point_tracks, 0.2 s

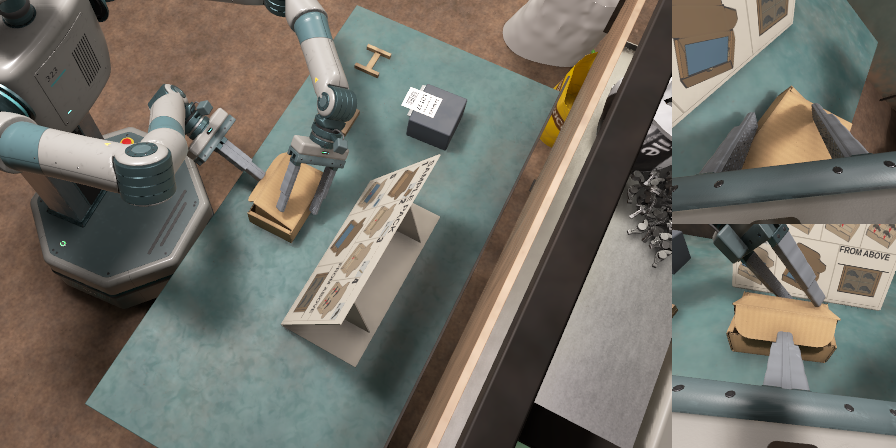R -182 -117 1658, 75 59 28, -49 79 -37, 0. L -87 -40 1633, -35 86 38, -80 -6 -59, 81. Base. Camera 1539, 1 -41 -91
0: (216.6, 141.4, 1.624)
1: (259.7, 170.2, 1.661)
2: (255.2, 176.7, 1.654)
10: (314.6, 159.5, 1.587)
11: (278.8, 204.0, 1.603)
12: (315.1, 207.2, 1.662)
base: (0.000, 0.000, 0.000)

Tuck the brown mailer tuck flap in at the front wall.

0: (222.1, 143.1, 1.616)
1: (264.3, 172.3, 1.660)
2: (259.5, 179.3, 1.652)
10: (314.1, 159.7, 1.587)
11: (278.1, 204.1, 1.604)
12: (314.1, 207.3, 1.664)
